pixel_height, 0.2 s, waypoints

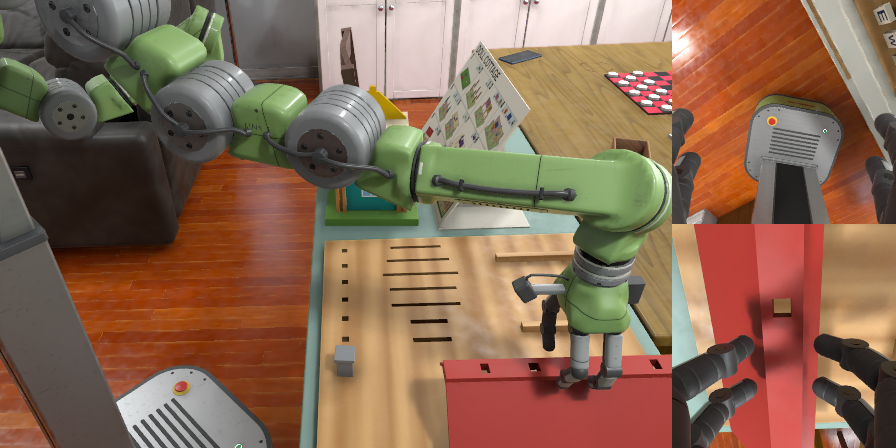R 275 553 474, 0 100 1, 1 -1 100, 43, tips 19 -29 146, 18 30 146, -18 30 146, -18 -30 146. L -280 552 1133, 0 100 0, 82 0 -58, 126, tips 18 74 147, 18 -74 147, -18 -74 147, -18 74 147. Base. Camera 679, -2 57 82, 100 4 0

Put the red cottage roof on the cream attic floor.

R570364117501501500463t500520495i500473493m500473493r500526493 L223142128500501501500 B500500500
